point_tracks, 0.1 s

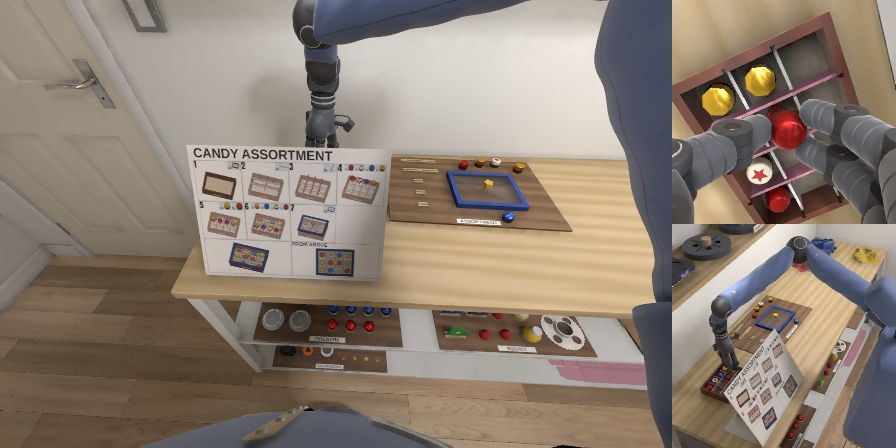R -38 -166 767, -3 72 69, -49 59 -64, 17, tips 0 -20 176, 15 20 178, -15 20 178. Base. Camera 554, 0 -67 -75
0: (322.1, 126.9, 0.684)
1: (325.5, 163.8, 0.779)
2: (318.9, 169.6, 0.755)
3: (0.000, -0.020, 0.176)
4: (0.015, 0.020, 0.178)
5: (-0.015, 0.020, 0.178)
base: (0.000, 0.000, 0.000)

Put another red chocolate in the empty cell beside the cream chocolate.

0: (307.6, 126.7, 0.693)
1: (311.1, 164.2, 0.783)
2: (307.0, 167.7, 0.769)
3: (0.000, -0.013, 0.174)
4: (0.015, 0.015, 0.176)
5: (-0.015, 0.014, 0.176)
